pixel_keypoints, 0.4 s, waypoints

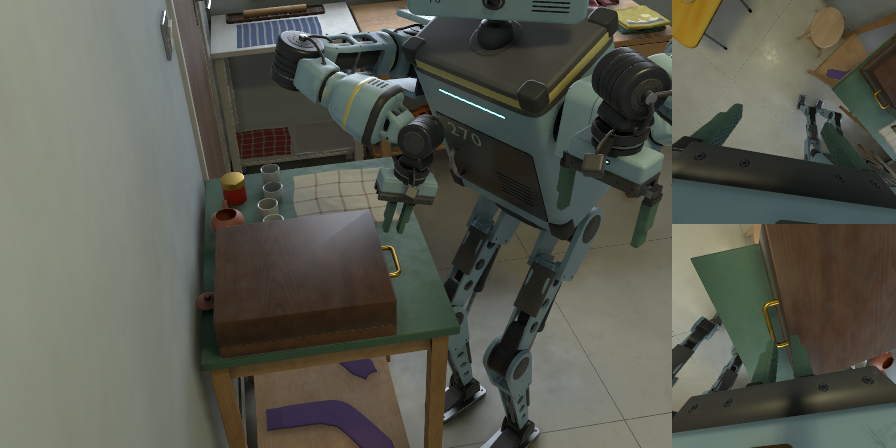R 117 4 1378, -20 80 57, -97 -9 -22, 19. L 375 -8 962, 6 80 60, -63 -44 64, 110. Base. Camera 998, -6 -80 -60

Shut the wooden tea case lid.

R571472530568542530551541531 L777381500 B500500500
